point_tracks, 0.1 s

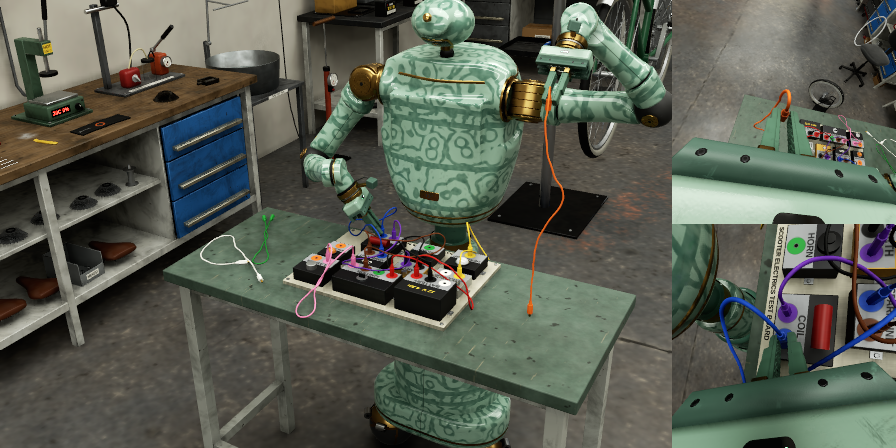R 121 16 2169, 60 76 24, -25 47 -85, 11. L 464 -272 1653, -40 87 -30, -84 -22 49, 11. Base. Camera 1877, -5 -90 -43
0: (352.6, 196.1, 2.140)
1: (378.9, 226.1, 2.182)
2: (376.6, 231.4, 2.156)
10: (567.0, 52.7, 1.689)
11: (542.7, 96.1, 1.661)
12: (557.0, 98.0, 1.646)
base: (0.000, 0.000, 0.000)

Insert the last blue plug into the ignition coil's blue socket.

0: (352.4, 196.0, 2.139)
1: (379.2, 224.8, 2.188)
2: (375.8, 232.6, 2.148)
10: (567.0, 52.7, 1.689)
11: (545.2, 96.4, 1.658)
12: (554.4, 97.7, 1.648)
